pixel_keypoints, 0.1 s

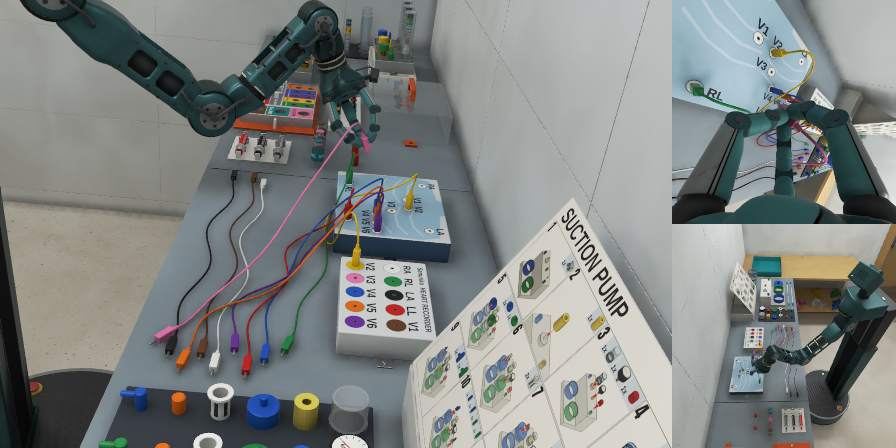R 55 -167 1428, 39 92 -6, 2 -7 -100, 2, tips 0 -3 149, 11 6 151, -12 7 151. Base. Camera 705, 9 -87 -48

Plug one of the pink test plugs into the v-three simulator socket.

R512299507531384501534377497t500503499i472492481m528492481 B500500500
